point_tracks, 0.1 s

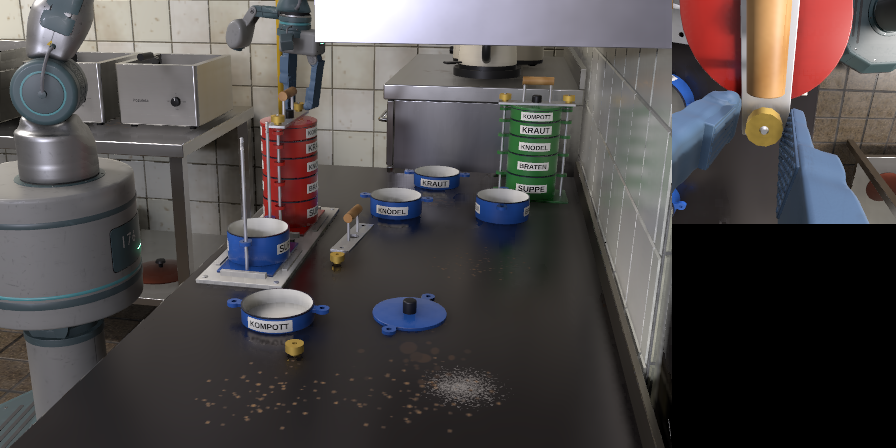R -89 -245 1584, -6 94 35, -89 -20 40, 33. Base. Camera 505, 0 -95 -32
0: (293.4, 41.7, 1.542)
1: (302.7, 103.8, 1.573)
2: (279.9, 100.1, 1.594)
base: (0.000, 0.000, 0.000)

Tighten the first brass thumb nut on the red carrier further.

0: (293.0, 42.0, 1.538)
1: (303.2, 103.4, 1.578)
2: (276.9, 102.1, 1.573)
